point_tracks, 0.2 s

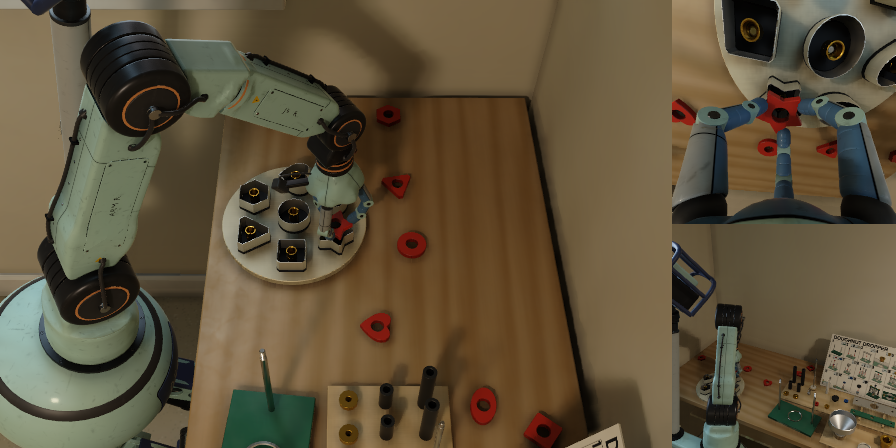R 0 -7 1397, 1 59 81, 33 -76 55, 39, tips 0 -30 146, 23 13 146, -23 13 146. Base. Camera 1987, 0 -60 -80
0: (334.0, 174.2, 1.300)
1: (329.3, 232.0, 1.381)
2: (340.8, 205.8, 1.414)
3: (0.000, -0.030, 0.146)
4: (0.023, 0.013, 0.146)
5: (-0.023, 0.013, 0.146)
base: (0.000, 0.000, 0.000)

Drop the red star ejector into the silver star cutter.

0: (333.5, 175.7, 1.301)
1: (330.2, 230.3, 1.385)
2: (338.8, 210.7, 1.410)
3: (0.000, -0.024, 0.145)
4: (0.021, 0.008, 0.144)
5: (-0.021, 0.008, 0.145)
